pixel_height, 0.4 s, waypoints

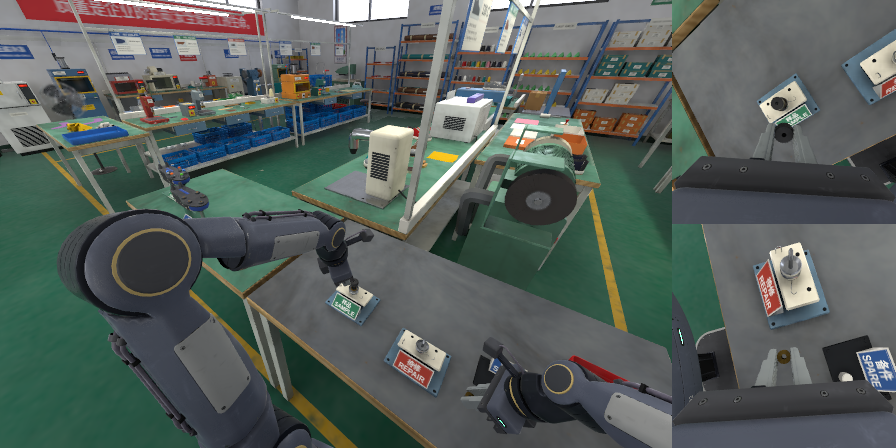R 288 600 221, -28 91 32, 75 0 66, 18. L 23 500 473, 21 93 31, 26 25 -93, 24. Base. Camera 666, 0 57 82, 100 0 0

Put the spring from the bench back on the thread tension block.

R454357127500486500494 L343276165500500500492 B500500500
